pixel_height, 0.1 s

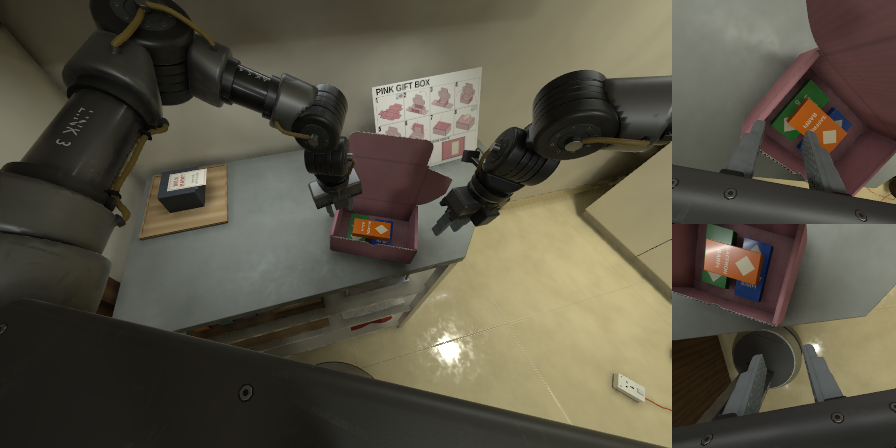R 247 457 319, -18 98 5, 94 15 31, 40. L 12 508 414, 13 98 18, 94 -18 29, 40. Base. Head 11 54. Camera 652, 0 81 58, 100 0 0

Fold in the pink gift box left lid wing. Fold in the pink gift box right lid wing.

R451216206503481498500 L331202153502538505500 B500500500 E499500
